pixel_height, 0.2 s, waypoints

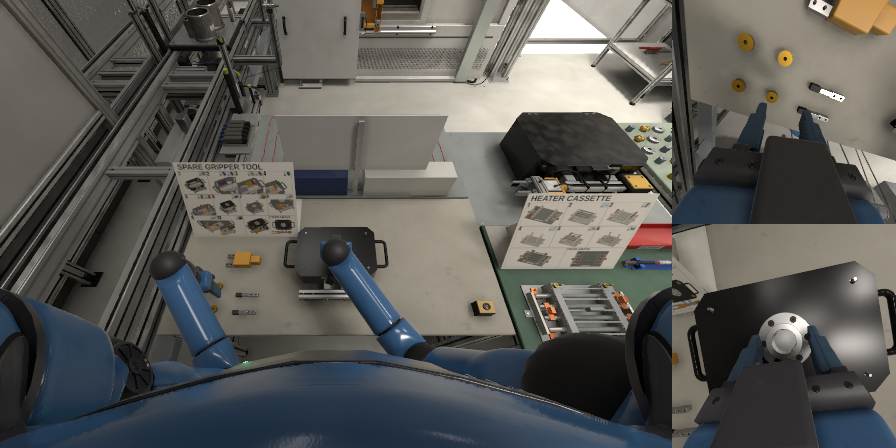R 0 793 398, 0 86 50, 100 0 0, 65. L -399 795 237, 0 100 0, 98 0 18, 48. Base. Head 0 58. Camera 906, 0 85 53, 100 0 0

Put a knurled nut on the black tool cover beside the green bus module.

R335247116 L207292113500499500500 B500500500 E500500
